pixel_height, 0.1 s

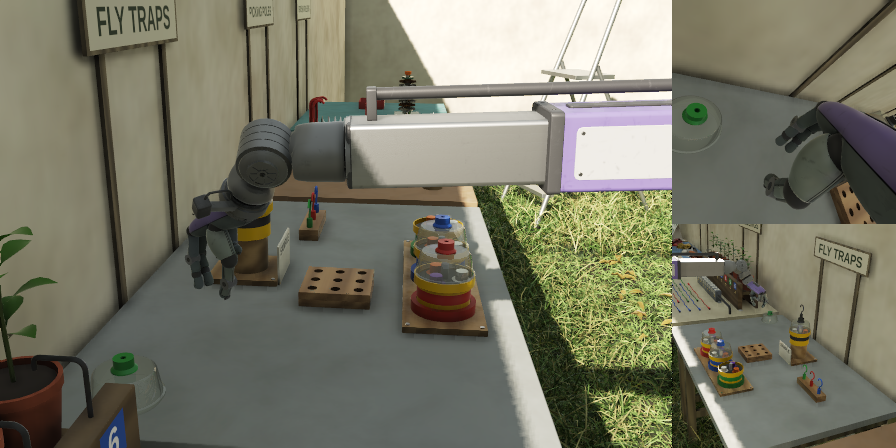R -170 376 904, 1 100 1, -69 0 73, 37, tips 15 21 122, 23 73 123, 6 74 123, -8 31 78, -18 32 70. Base. Camera 521, 0 30 95, 100 0 0

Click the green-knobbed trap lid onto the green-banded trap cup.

R166305124499475501499t500500500i500500500m500500500r500500499l501500500
